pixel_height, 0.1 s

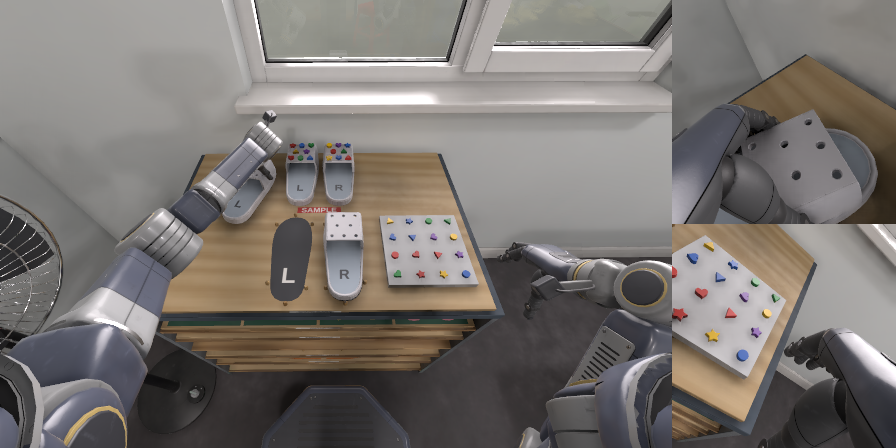R 356 491 233, 0 100 0, 0 0 100, 96, tips 15 -12 123, 21 106 124, 4 106 125, -13 107 122, -28 104 102. L -255 553 625, 8 94 33, 97 0 -24, 96, tips 16 8 124, 21 -106 124, 4 -104 125, -13 -104 121, -27 -96 106. Base. Head 0 52. Camera 622, 0 79 61, 100 0 0

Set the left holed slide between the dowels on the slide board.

R515283131500500500500 L250166097500500500487t499482503i500510503m500508501r501506501l499497498 B500500500
